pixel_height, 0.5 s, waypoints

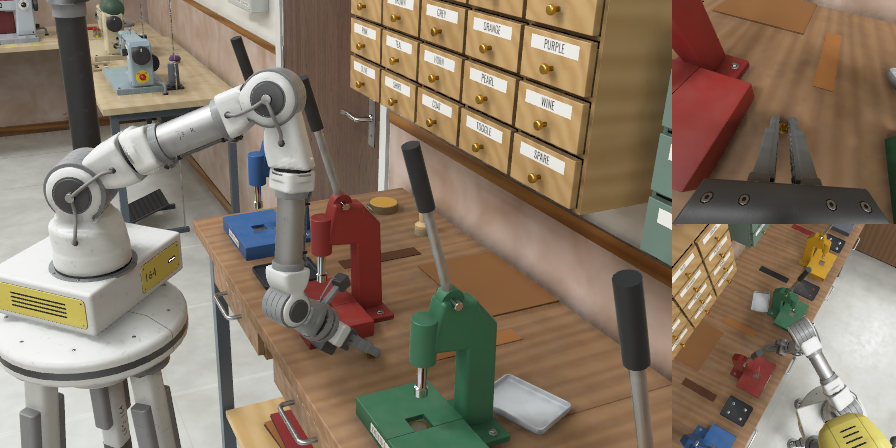R 67 807 1255, 61 64 47, 61 -1 -79, 12. Camera 824, 0 40 92, 100 0 0

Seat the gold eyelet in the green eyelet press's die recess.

R369348017500500500495
